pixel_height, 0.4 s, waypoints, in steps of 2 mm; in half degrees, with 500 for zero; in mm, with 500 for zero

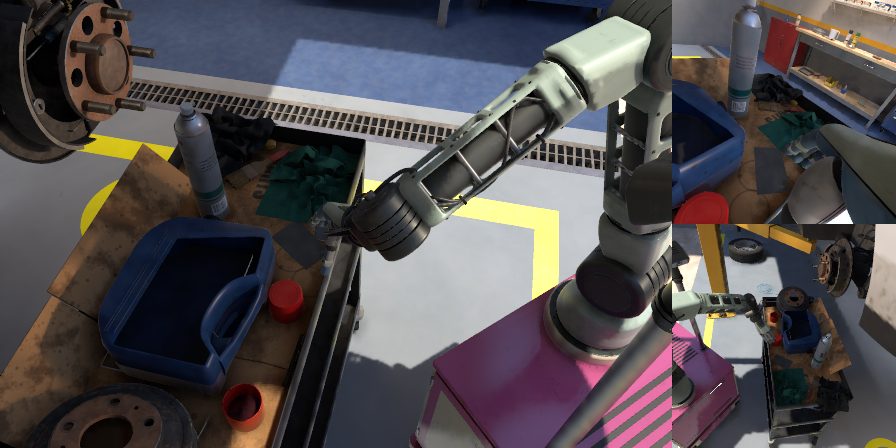R -37 765 573, -38 92 -7, -17 0 99, 81, tips 13 -10 103, 18 89 104, 3 90 105, -11 90 102, -24 88 86. Camera 1705, -1 78 63, 100 1 0

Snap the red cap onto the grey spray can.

R316249471500497504500t500500500i500500500r500500500
